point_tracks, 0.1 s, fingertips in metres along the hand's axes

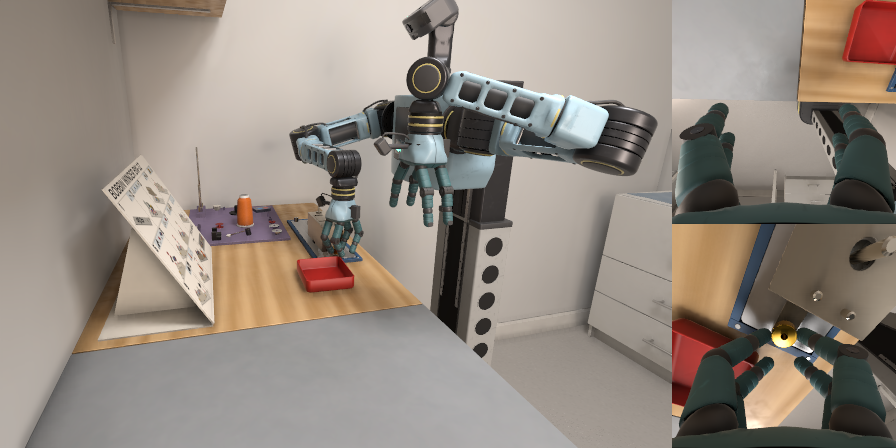R 15 64 1072, -2 96 29, 69 -19 70, 24, tips 18 -20 130, 19 20 130, -19 19 130, -19 -20 130. L 150 -28 749, -2 96 29, -31 -28 91, 112, tips 19 66 131, 19 -66 131, -19 -66 131, -19 66 131. Base. Camera 406, 2 -96 -29
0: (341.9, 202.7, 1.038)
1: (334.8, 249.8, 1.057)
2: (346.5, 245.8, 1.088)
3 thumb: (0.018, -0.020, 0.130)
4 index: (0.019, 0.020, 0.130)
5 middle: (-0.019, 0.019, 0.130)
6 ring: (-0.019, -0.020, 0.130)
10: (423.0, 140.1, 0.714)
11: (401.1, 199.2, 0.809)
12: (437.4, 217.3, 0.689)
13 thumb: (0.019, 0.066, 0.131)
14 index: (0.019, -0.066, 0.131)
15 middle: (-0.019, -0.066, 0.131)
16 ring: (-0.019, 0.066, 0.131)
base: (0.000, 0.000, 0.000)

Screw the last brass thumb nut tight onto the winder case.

0: (338.7, 203.1, 1.033)
1: (332.9, 248.8, 1.064)
2: (342.4, 247.8, 1.072)
3 thumb: (0.018, -0.011, 0.127)
4 index: (0.019, 0.006, 0.124)
5 middle: (-0.019, 0.005, 0.125)
6 ring: (-0.019, -0.006, 0.125)
10: (422.9, 140.1, 0.714)
11: (401.0, 199.2, 0.809)
12: (437.3, 217.3, 0.689)
